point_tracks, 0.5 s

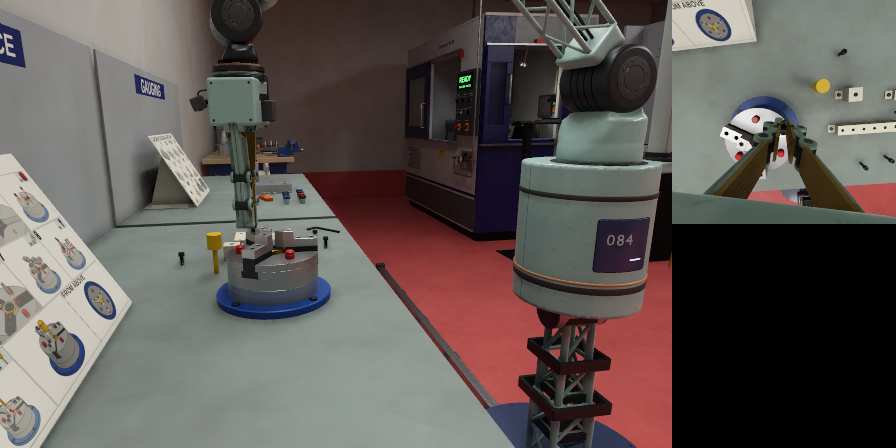R -166 -17 845, 1 98 22, 6 -22 97, 10. Camera 307, -1 -98 -22
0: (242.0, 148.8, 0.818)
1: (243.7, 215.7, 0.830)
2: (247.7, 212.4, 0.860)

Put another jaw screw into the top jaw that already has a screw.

0: (242.7, 150.2, 0.821)
1: (243.8, 216.2, 0.838)
2: (248.7, 214.1, 0.857)
